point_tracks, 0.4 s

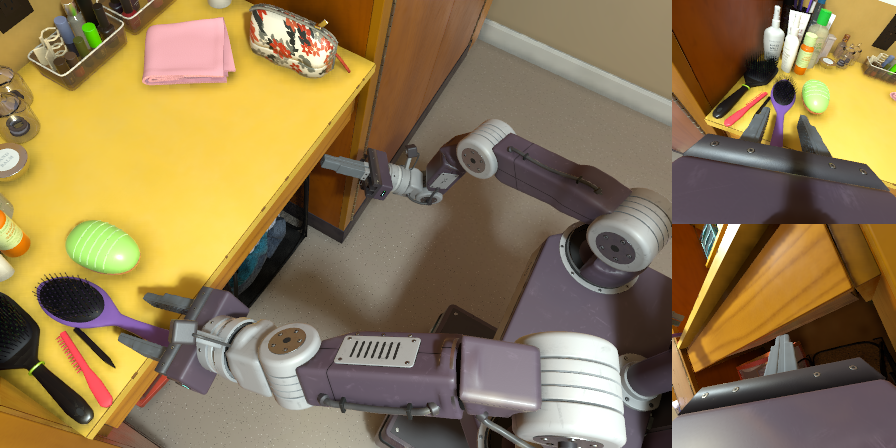R -19 -136 1147, -91 -19 -37, -8 -79 60, 0. L -252 127 690, -81 -7 58, 39 -81 44, 48. Camera 1584, 7 -46 -88
0: (375.0, 173.0, 1.191)
1: (326.8, 164.1, 1.141)
2: (326.1, 157.4, 1.153)
10: (203.4, 337.7, 0.620)
11: (156.6, 297.3, 0.705)
12: (128.1, 343.8, 0.675)

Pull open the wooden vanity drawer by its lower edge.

0: (347.8, 155.0, 1.192)
1: (298.4, 144.3, 1.142)
2: (298.1, 137.9, 1.154)
10: (203.5, 337.7, 0.620)
11: (156.7, 297.3, 0.705)
12: (128.2, 343.7, 0.675)
